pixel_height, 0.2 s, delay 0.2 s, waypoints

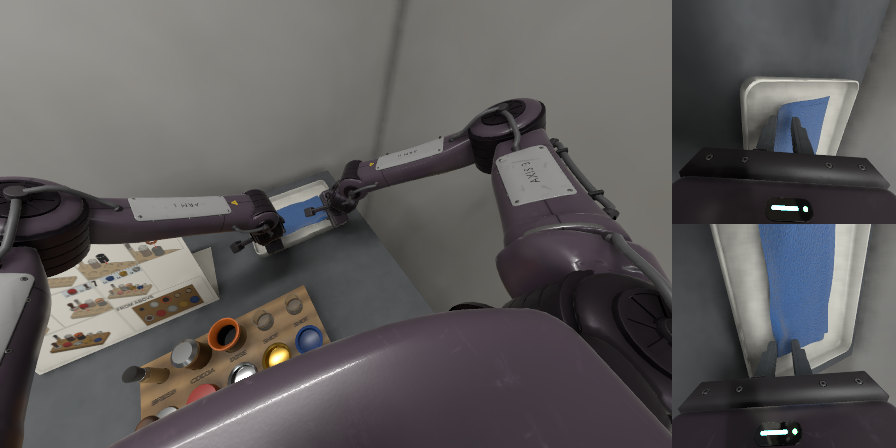R -29 623 490, -24 87 44, -40 -50 77, 20. L -213 623 395, -23 87 45, -40 -50 77, 20. Base. Camera 658, 0 81 58, 100 0 0

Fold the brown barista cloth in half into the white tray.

R329211074500500500512 L268235074500500500512 B500500500
